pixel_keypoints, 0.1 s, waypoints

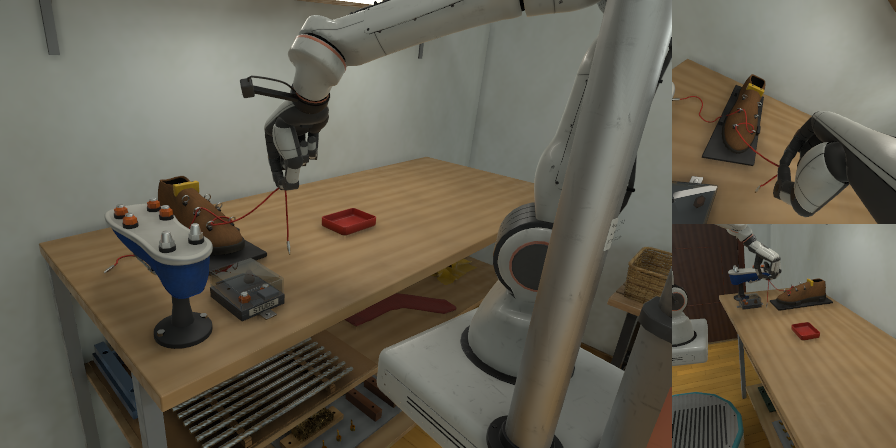R -102 -68 891, -4 93 38, -38 -36 85, 0, tips 24 58 155, 26 75 158, 9 64 92, -14 60 82, -31 59 74. Base. Camera 445, 4 -93 -37

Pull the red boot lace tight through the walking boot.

R447355500t501505498i501496498m500499500r500500500l501500500 B500500500
